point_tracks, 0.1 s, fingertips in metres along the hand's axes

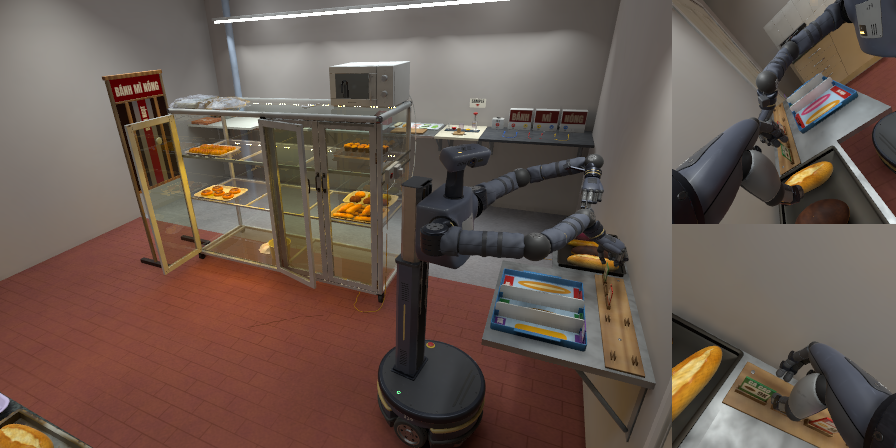R 1057 146 1579, 19 85 49, 87 8 -48, 24, tips 15 28 124, 23 66 125, 7 66 125, -10 40 66, -21 39 59. L 1059 -66 1748, -6 98 20, 44 -15 88, 68, tips 15 -5 124, 24 -88 126, 6 -88 125, -10 -40 66, -21 -39 60. Base. Camera 959, -5 -91 -42
0: (613.7, 235.0, 1.520)
1: (602.4, 260.2, 1.590)
2: (615.9, 261.7, 1.569)
3 thumb: (0.015, 0.028, 0.124)
4 index: (0.023, 0.066, 0.125)
5 middle: (0.007, 0.066, 0.125)
6 ring: (-0.010, 0.040, 0.066)
7 little: (-0.021, 0.039, 0.059)
10: (588.4, 179.3, 1.724)
11: (582.2, 206.2, 1.787)
12: (584.1, 208.7, 1.709)
13 thumb: (0.015, -0.005, 0.124)
14 index: (0.024, -0.088, 0.126)
15 middle: (0.006, -0.088, 0.125)
16 ring: (-0.010, -0.040, 0.066)
17 little: (-0.021, -0.039, 0.060)
base: (0.000, 0.000, 0.000)

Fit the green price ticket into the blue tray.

0: (614.1, 233.0, 1.535)
1: (603.2, 258.0, 1.605)
2: (616.5, 259.4, 1.584)
3 thumb: (0.015, 0.027, 0.124)
7 little: (-0.022, 0.039, 0.059)
10: (588.3, 179.3, 1.724)
11: (582.1, 206.2, 1.787)
12: (584.1, 208.6, 1.709)
14 index: (0.024, -0.087, 0.126)
16 ring: (-0.010, -0.039, 0.066)
